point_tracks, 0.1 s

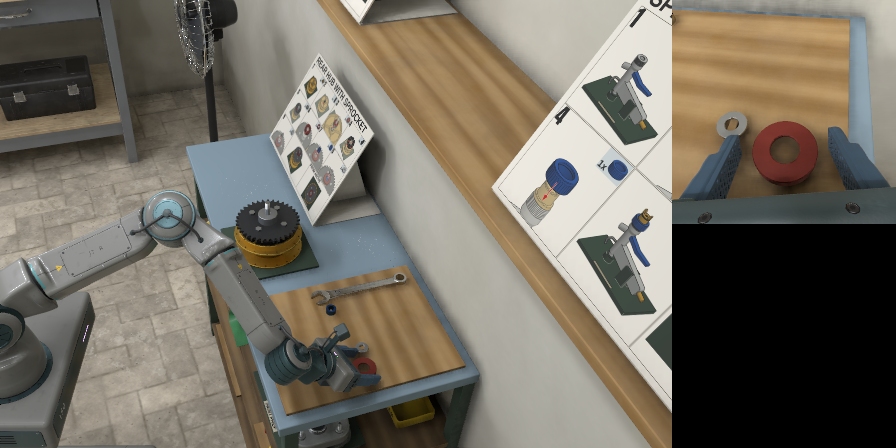R 56 297 1501, 65 18 74, 55 56 -62, 72. Base. Camera 2067, 4 -75 -66
0: (323.9, 362.8, 1.412)
1: (349.6, 350.2, 1.529)
2: (374.9, 380.1, 1.472)
base: (0.000, 0.000, 0.000)

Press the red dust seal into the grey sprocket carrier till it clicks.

0: (323.8, 362.4, 1.413)
1: (349.4, 349.9, 1.530)
2: (374.7, 379.8, 1.473)
